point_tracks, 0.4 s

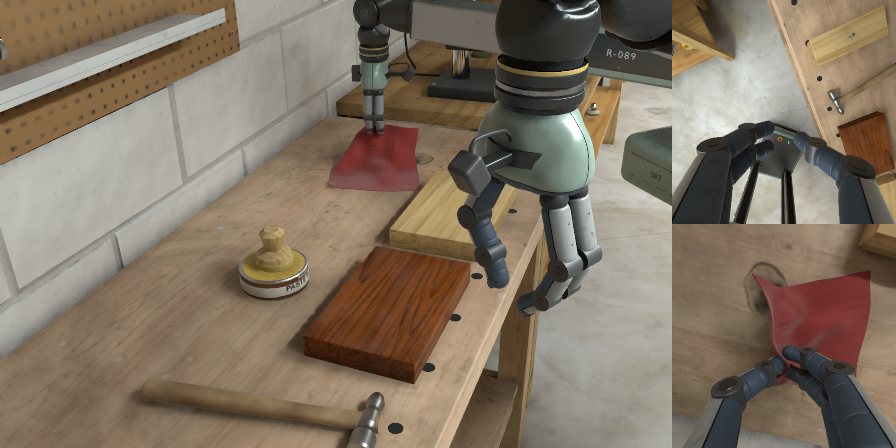R 84 -206 1502, 5 86 50, -14 51 -85, 0, tips 0 -6 146, 12 6 147, -12 5 147. L 143 45 557, 3 88 48, -62 -36 70, 21, tips 0 20 145, 12 -18 146, -12 -18 146. Camera 615, -5 -88 -47
0: (373.4, 70.7, 1.441)
1: (375.1, 123.9, 1.510)
2: (374.2, 127.6, 1.493)
3: (0.000, -0.006, 0.146)
4: (0.012, 0.006, 0.147)
5: (-0.012, 0.005, 0.147)
10: (532.7, 137.1, 0.500)
11: (497.0, 269.9, 0.571)
12: (538.6, 291.3, 0.543)
13: (0.000, 0.020, 0.145)
14: (0.012, -0.018, 0.146)
15: (-0.012, -0.018, 0.146)

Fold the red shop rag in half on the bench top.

0: (371.6, 82.1, 1.392)
1: (375.4, 124.9, 1.489)
2: (374.7, 131.4, 1.476)
3: (0.000, 0.008, 0.138)
4: (0.012, -0.004, 0.142)
5: (-0.012, -0.005, 0.142)
10: (532.8, 137.0, 0.500)
11: (497.1, 269.8, 0.571)
12: (538.7, 291.2, 0.543)
13: (0.000, 0.019, 0.145)
14: (0.012, -0.019, 0.146)
